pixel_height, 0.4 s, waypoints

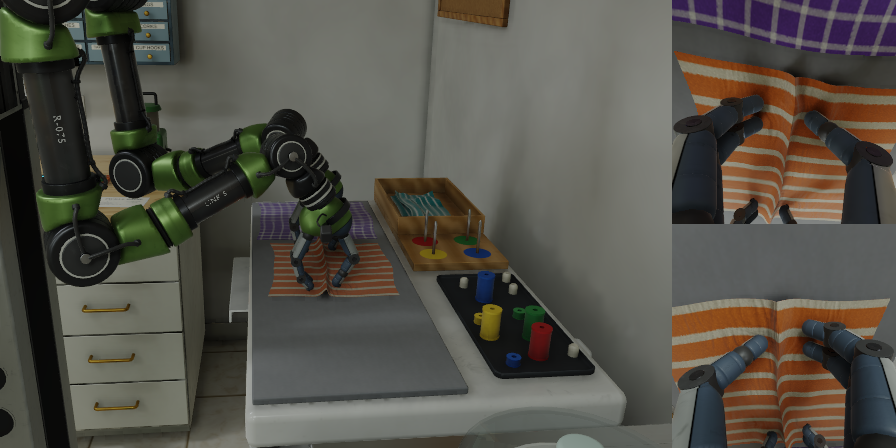R -12 485 1062, -2 100 -1, -99 -2 -11, 32, tips 0 -24 144, 12 25 146, -12 25 146. L -25 484 1234, -2 100 0, 99 2 12, 39, tips 0 28 146, 12 -27 147, -12 -28 147. Base. Camera 513, 1 34 94, 100 -2 0

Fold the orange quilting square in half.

R319280025501500499468t500525489i500480493m500480493 L314244026500501501461t500464483i500529489m500529489 B500501500
